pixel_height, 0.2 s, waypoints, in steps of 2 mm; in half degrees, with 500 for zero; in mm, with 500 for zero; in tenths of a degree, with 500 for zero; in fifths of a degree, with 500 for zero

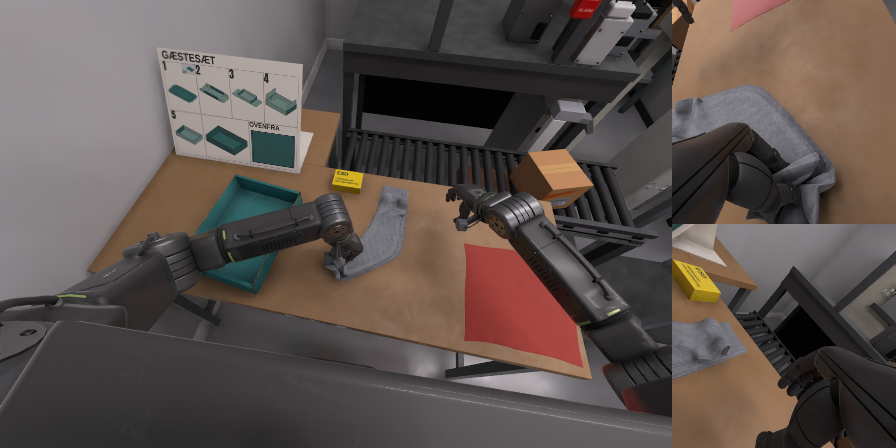R 298 584 396, -2 99 16, -11 -16 98, 47, tips 13 10 104, 18 69 105, 3 69 106, -11 69 102, -23 71 92. L 9 648 279, -39 91 -15, -85 -41 -33, 0, tips 12 -30 105, 18 -42 105, 3 -41 106, -10 -39 103, -23 -40 92. Base. Head 8 59. Camera 1473, 0 86 52, 100 0 0

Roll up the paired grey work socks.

R467216446504488500499t500500500i500500500m500499499r500500500l500500501 L340260413494500514500t507457473i497524486m502514492r500500500l500500500
